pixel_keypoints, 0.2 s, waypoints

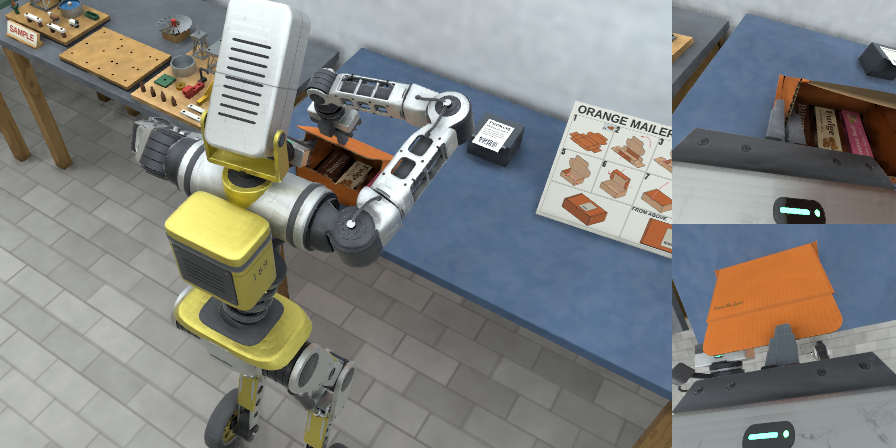R 16 -204 1575, 20 41 89, 83 41 -38, 0. L -67 -217 1755, 52 -28 81, 82 43 -37, 2. Base. Camera 1285, -1 -66 -75

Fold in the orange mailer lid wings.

R495329501502369501509374501 L448390500481384498467373503
